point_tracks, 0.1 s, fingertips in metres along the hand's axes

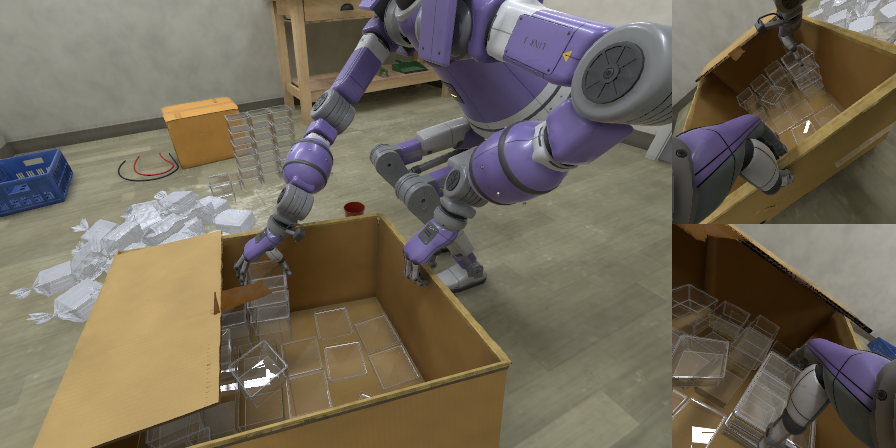R -181 135 841, 7 82 56, -98 16 -12, 96, tips 16 -12 123, 21 106 123, 4 106 124, -12 106 122. L 200 106 733, 27 75 61, 92 -39 7, 11, tips 15 -37 123, 21 -63 126, 4 -63 126, -12 -62 122. Camera 841, -5 -81 -58
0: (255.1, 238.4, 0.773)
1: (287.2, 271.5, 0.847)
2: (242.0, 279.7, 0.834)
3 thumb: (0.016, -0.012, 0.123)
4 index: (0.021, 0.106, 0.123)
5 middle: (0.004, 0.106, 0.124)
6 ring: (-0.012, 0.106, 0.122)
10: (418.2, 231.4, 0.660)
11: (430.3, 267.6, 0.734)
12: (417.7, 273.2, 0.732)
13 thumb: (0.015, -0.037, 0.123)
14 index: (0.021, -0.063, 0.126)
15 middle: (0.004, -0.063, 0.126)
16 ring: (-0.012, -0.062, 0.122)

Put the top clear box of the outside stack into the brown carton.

0: (255.6, 240.5, 0.776)
1: (286.0, 273.5, 0.850)
2: (244.0, 281.2, 0.837)
3 thumb: (0.015, 0.011, 0.126)
4 index: (0.020, 0.088, 0.127)
5 middle: (0.004, 0.100, 0.125)
6 ring: (-0.012, 0.101, 0.123)
10: (418.5, 232.6, 0.662)
11: (428.8, 269.2, 0.736)
12: (420.8, 272.8, 0.735)
13 thumb: (0.021, -0.072, 0.104)
14 index: (0.020, -0.041, 0.118)
15 middle: (0.005, -0.051, 0.121)
16 ring: (-0.012, -0.059, 0.121)
